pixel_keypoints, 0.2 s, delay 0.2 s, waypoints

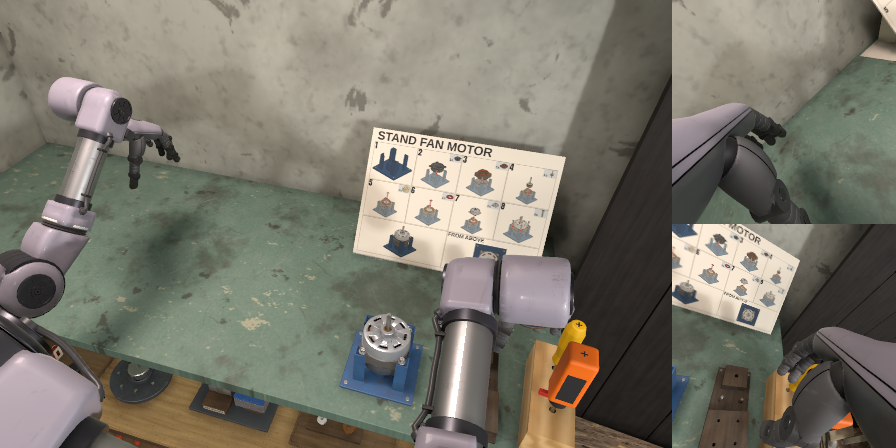R 257 156 714, -7 73 68, 66 -48 58, 55, tips 15 12 124, 24 81 126, 5 81 125, -14 81 122, -35 82 110. L -385 -116 1021, -2 77 64, -44 57 -69, 96, tips 15 12 123, 26 -105 124, 5 -106 125, -16 -106 122, -40 -102 103. Base. Camera 810, 2 -77 -64

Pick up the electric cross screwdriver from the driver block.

R764577456728694447733636462t500500500i500499500m500500500r500500500l500500500 L305340500 B501500500
